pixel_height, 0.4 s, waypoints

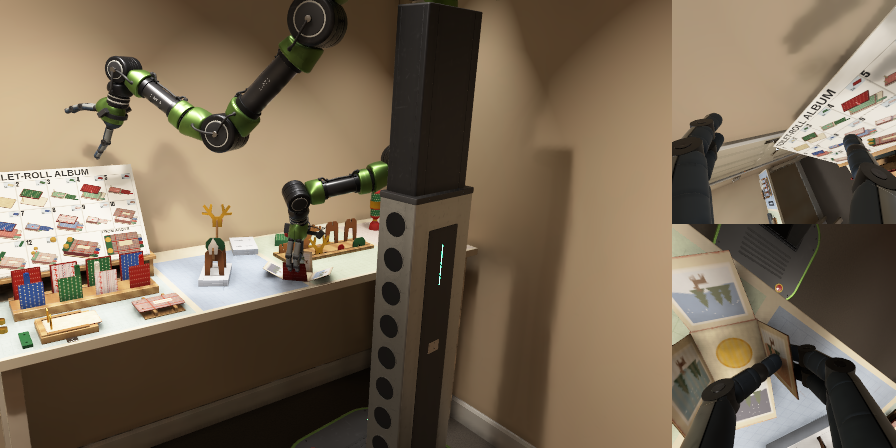R -108 585 1588, -8 98 -16, -22 -18 -96, 0, tips 0 -11 144, 12 5 145, -12 7 146. L -726 191 1588, -80 54 26, 51 84 -16, 126, tips 0 75 145, 12 -74 147, -12 -74 147. Base. Camera 641, 1 27 96, 100 -4 0

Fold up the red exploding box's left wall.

R295262056474510507500t500505498i500495498m500496498 L084131450 B500500500
